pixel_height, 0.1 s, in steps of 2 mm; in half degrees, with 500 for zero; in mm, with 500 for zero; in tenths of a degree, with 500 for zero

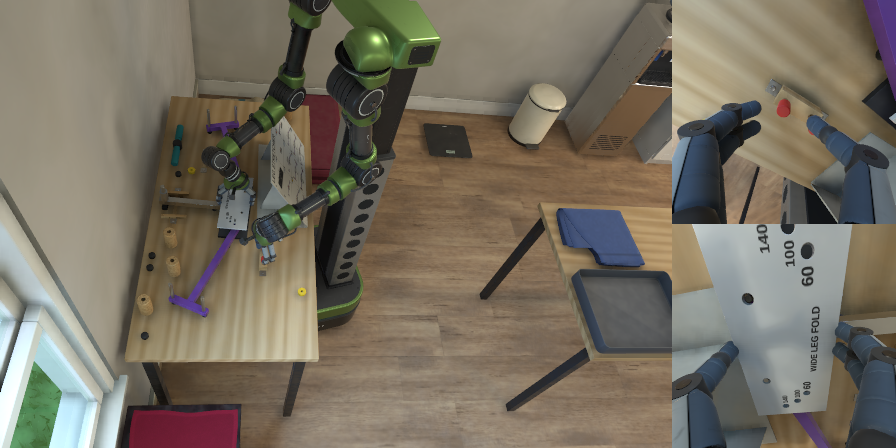R -142 1575 1188, -2 100 1, -100 -2 1, 98, tips 0 -57 146, 12 59 147, -12 59 147. L -25 1546 953, 3 100 -6, -49 7 87, 48, tips 0 33 145, 12 -32 147, -12 -32 147. Base. Camera 2446, 12 81 58, 99 -15 0

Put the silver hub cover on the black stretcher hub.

R235201432500500500485t500539496i500467499m500466499 L262251450500500500499t500500500i500500500m500501500 B500500500
